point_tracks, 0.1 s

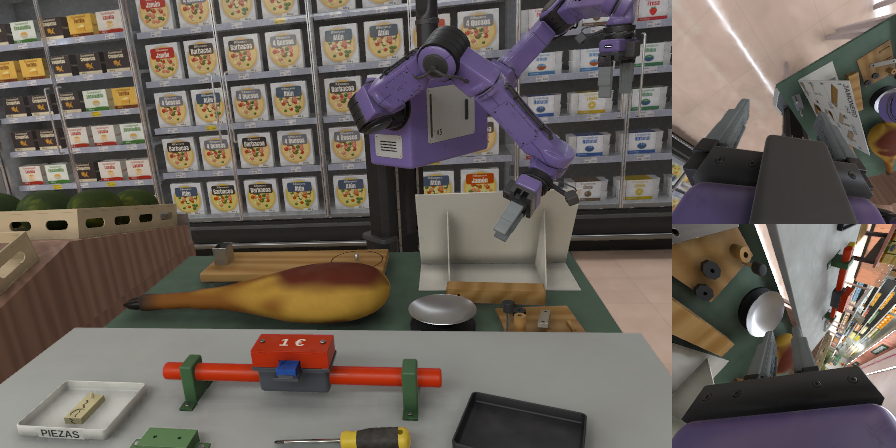R 359 16 1149, -59 79 -18, -29 -42 -86, 24. L 695 -332 1323, 9 95 29, -78 25 -57, 94. Base. Camera 1383, -9 -95 -29
0: (530.3, 187.4, 1.170)
1: (501.3, 234.4, 1.168)
2: (500.9, 226.3, 1.130)
10: (617.5, 38.8, 1.288)
11: (603.0, 92.1, 1.290)
12: (625.1, 87.4, 1.355)
base: (0.000, 0.000, 0.000)

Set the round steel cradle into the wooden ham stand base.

0: (532.0, 202.7, 1.170)
1: (500.6, 248.4, 1.169)
2: (497.1, 238.7, 1.136)
10: (617.4, 38.8, 1.288)
11: (602.9, 92.1, 1.290)
12: (625.0, 87.3, 1.356)
base: (0.000, 0.000, 0.001)
